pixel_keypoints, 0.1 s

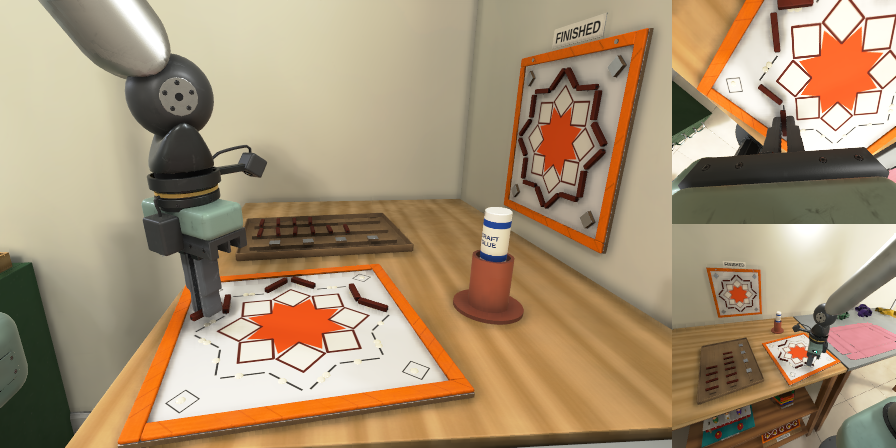R -149 89 437, 4 94 33, 82 16 -55, 7. Base. Camera 1024, -1 -96 -29

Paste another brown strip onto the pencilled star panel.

R355473505366617502378625508 B500500500
